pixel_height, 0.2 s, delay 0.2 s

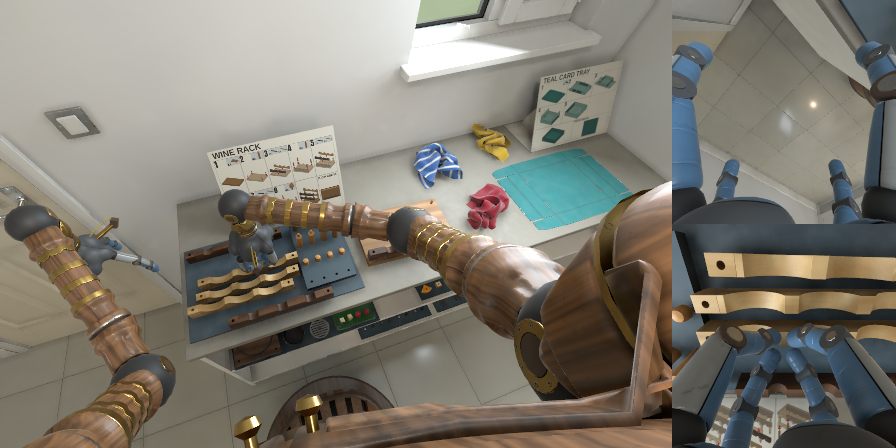R -237 867 439, 1 100 -1, -90 1 44, 16, tips 0 -18 179, 18 0 179, 0 18 179, -18 0 179. L -638 817 356, 0 100 0, 95 0 30, 195, tips 0 110 179, 110 0 179, 0 -110 179, -110 0 179. Base. Head -18 56. Camera 941, 0 83 55, 100 0 0

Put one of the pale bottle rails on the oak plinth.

R257262060500500500501t500500500i500500500m500500500r501500500 L113277124 B500500500
